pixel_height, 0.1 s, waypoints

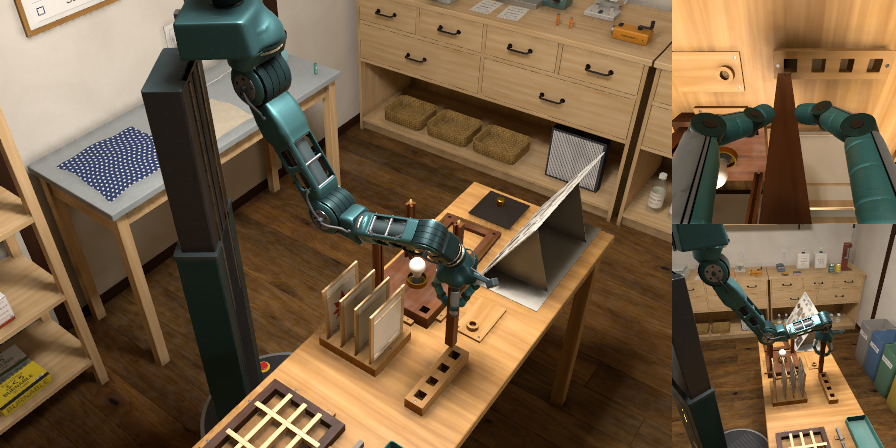R 217 1217 1169, 0 100 0, -93 0 -36, 21, tips 0 -19 153, 17 10 152, -15 9 152. Base. Camera 1407, -3 63 77, 100 5 0

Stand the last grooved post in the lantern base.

R447291201500500501485t500510496i488493494m509495495 B500500501
